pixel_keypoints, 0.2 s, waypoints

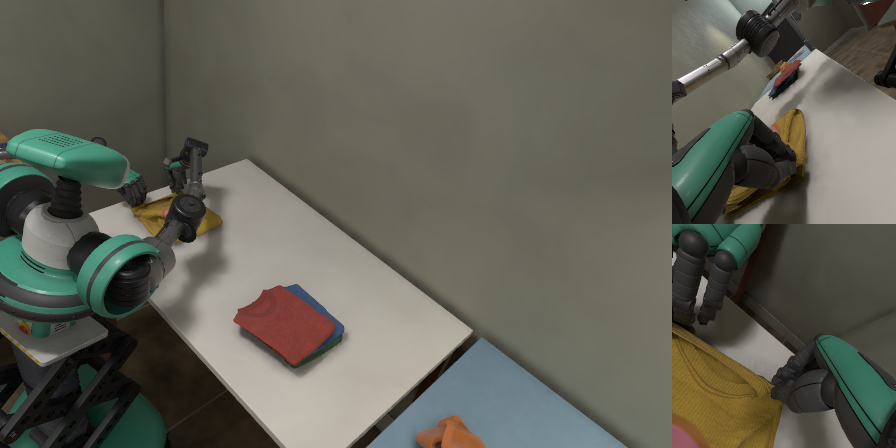R -561 -122 1870, -9 83 55, -79 -40 47, 0, tips 16 38 125, 22 53 126, 3 51 125, -13 47 122, -28 49 110. L -666 -61 1760, 24 88 41, -77 -9 63, 0, tips 15 -40 125, 22 -51 126, 5 -47 126, -13 -47 122, -28 -49 109. Base. Camera 1197, 18 -77 -61

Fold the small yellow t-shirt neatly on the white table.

R338402502342449502338446502t505544474i497473487m502488493r500501500l500500500 L284422501297472501300472501t506457475i497526487m501512493r500499500l500499500 B500500500
